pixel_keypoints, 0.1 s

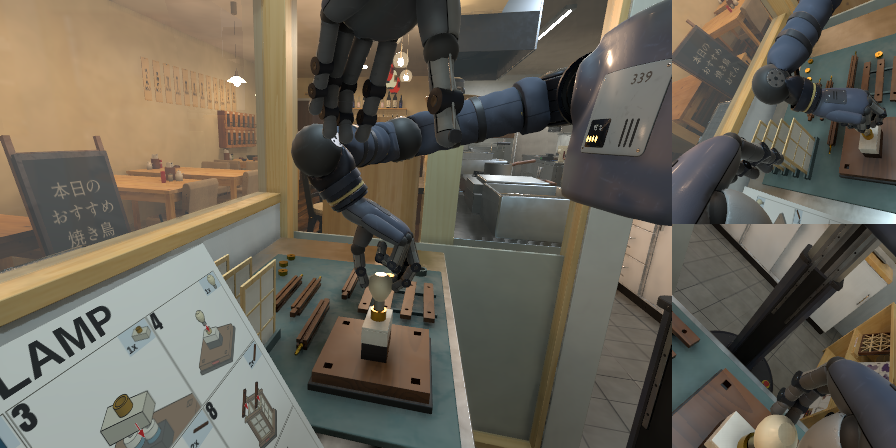R 71 88 548, -4 97 24, 100 5 -5, 33, tips 15 21 124, 24 69 125, 7 69 125, -10 43 56, -22 42 51. L 46 -76 278, -2 97 24, 45 23 -86, 96, tips 15 12 123, 21 -106 124, 4 -106 125, -13 -107 122, -28 -104 102. Base. Camera 380, 2 -97 -24

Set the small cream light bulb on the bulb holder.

R550474502532585501556587502t501509499i499495499m500496499r500500500l501499501 L567117499 B500500500
